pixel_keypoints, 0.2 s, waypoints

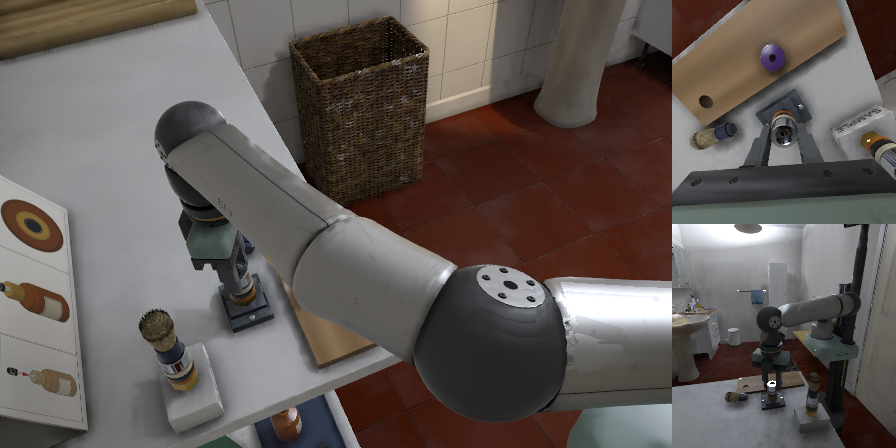R -134 65 725, 6 68 73, -8 73 -68, 32. Camera 636, -6 -69 -73

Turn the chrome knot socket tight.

R380477501405563485396580517
